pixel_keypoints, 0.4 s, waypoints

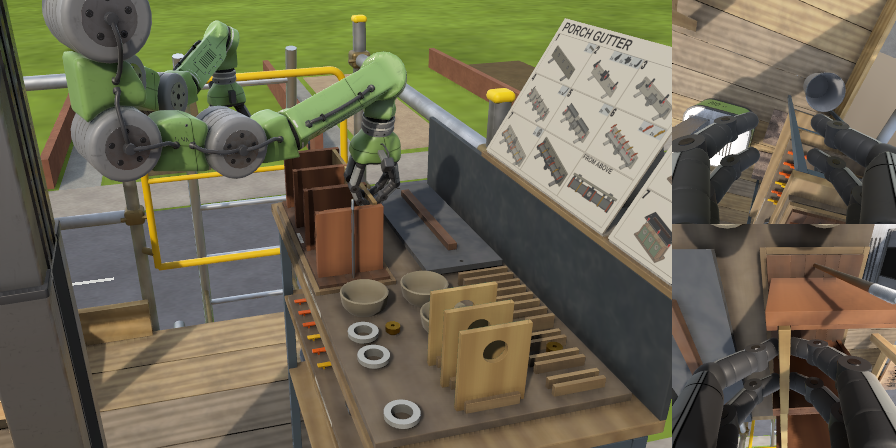R 65 -53 1322, -7 80 60, -97 9 -24, 2, tips 18 -9 145, 18 9 145, -18 8 146, -18 -9 145. L -278 -225 1775, 2 90 43, 85 -24 47, 46, tips 18 31 146, 18 -31 147, -18 -31 147, -18 31 147. Base. Camera 685, -2 -90 -43

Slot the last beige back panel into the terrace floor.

R538386503536464502529465503t500533477i500452455m500451456r500547460 L390304500t500500500i500500500m500500500r500500500 B500500500
